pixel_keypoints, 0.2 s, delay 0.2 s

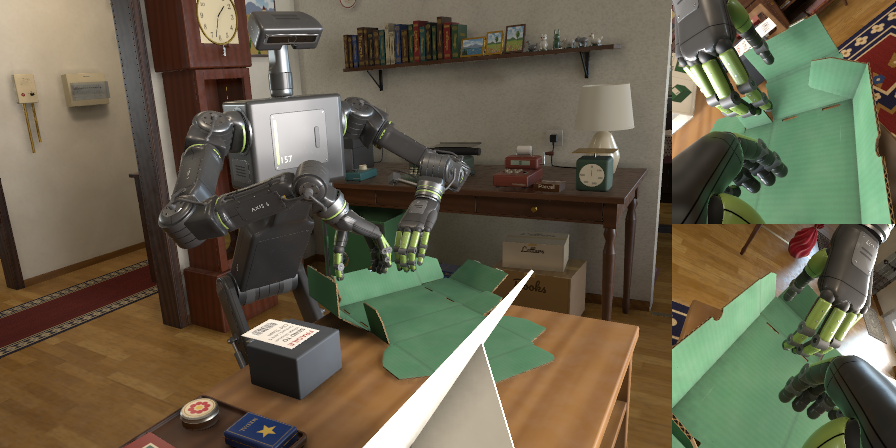R 47 95 1146, 6 98 18, 86 -14 49, 73, tips 15 3 125, 21 90 126, 4 91 125, -12 91 122, -27 93 108. L 172 81 1260, 5 97 23, 56 -22 80, 77, tips 15 -1 124, 21 -92 125, 4 -93 125, -12 -93 122, -27 -91 108. Base. Camera 490, -7 -97 -25

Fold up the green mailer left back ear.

R537529519523617528556601523t500500499i500500500m500500500r500500500l500500500 L567459539571526541564542528t500500500i500500500m500499500r500500500l499497499 B500500500
